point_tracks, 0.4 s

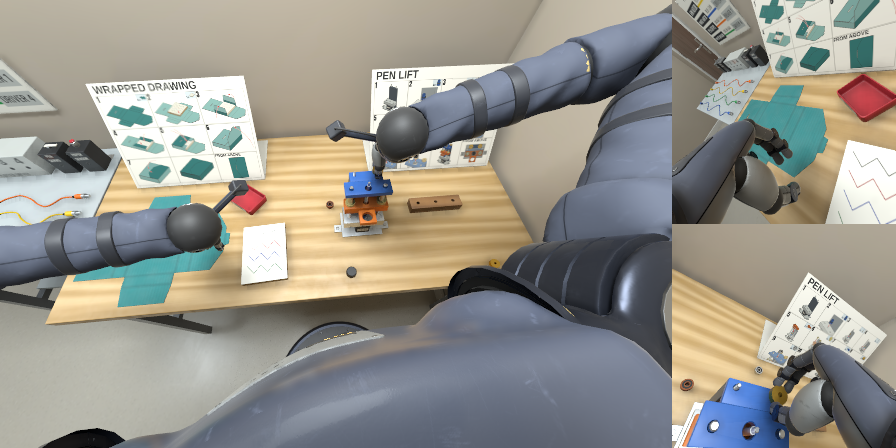R 101 -133 570, 0 46 89, 19 -87 45, 17, tips 15 29 124, 24 61 125, 6 61 125, -10 40 63, -21 39 57. L -291 42 563, 0 49 87, 85 46 -26, 30, tips 15 -24 124, 24 -70 125, 6 -69 125, -10 -40 67, -21 -39 60. Base. Head -21 61. Camera 643, 0 -49 -87
0: (387.2, 125.5, 0.463)
1: (376.7, 173.1, 0.561)
2: (378.4, 161.1, 0.578)
3: (0.015, 0.029, 0.124)
4: (0.024, 0.061, 0.125)
5: (0.006, 0.061, 0.125)
6: (-0.010, 0.040, 0.063)
7: (-0.021, 0.039, 0.057)
10: (182.5, 214.1, 0.458)
11: (218.8, 245.9, 0.556)
12: (203.4, 235.7, 0.569)
13: (0.015, -0.024, 0.124)
14: (0.024, -0.070, 0.125)
15: (0.006, -0.069, 0.125)
16: (-0.010, -0.040, 0.067)
17: (-0.021, -0.039, 0.060)
base: (0.000, 0.000, 0.000)
head: (-0.372, 1.058)

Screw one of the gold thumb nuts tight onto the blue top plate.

0: (385.8, 124.6, 0.464)
1: (373.8, 169.0, 0.567)
2: (381.1, 164.8, 0.573)
3: (0.017, 0.047, 0.118)
4: (0.022, 0.051, 0.122)
5: (0.005, 0.053, 0.121)
6: (-0.010, 0.040, 0.059)
7: (-0.021, 0.040, 0.053)
10: (182.3, 214.1, 0.458)
11: (218.7, 246.0, 0.556)
12: (203.3, 235.7, 0.569)
15: (0.005, -0.069, 0.125)
head: (-0.370, 1.057)
